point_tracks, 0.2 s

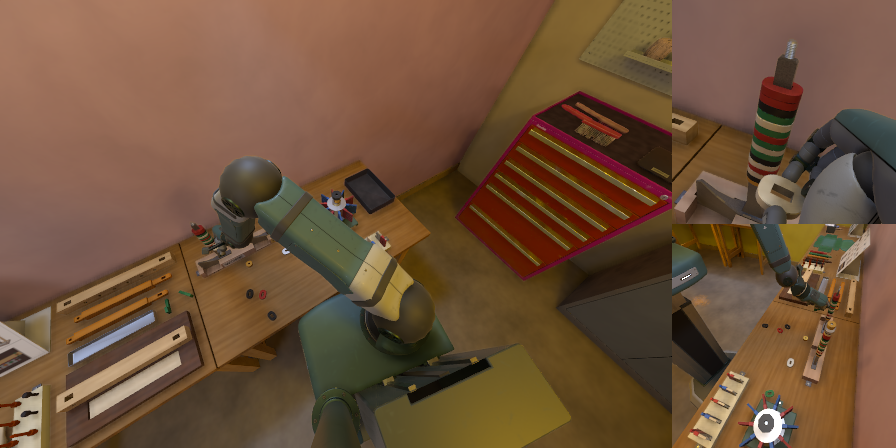R -433 86 865, -41 66 63, -47 -75 47, 13, tips 17 26 107, 17 65 108, 7 44 69. Base. Camera 978, 0 -54 -84
0: (220.6, 225.3, 0.789)
1: (218.3, 250.1, 0.857)
2: (216.2, 242.9, 0.873)
3: (0.017, 0.026, 0.107)
4: (0.017, 0.065, 0.108)
5: (0.007, 0.044, 0.069)
base: (0.000, 0.000, 0.000)

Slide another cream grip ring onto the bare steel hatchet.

0: (210.0, 212.2, 0.744)
1: (209.1, 239.2, 0.814)
2: (207.2, 232.5, 0.829)
3: (0.017, 0.027, 0.106)
4: (0.018, 0.061, 0.107)
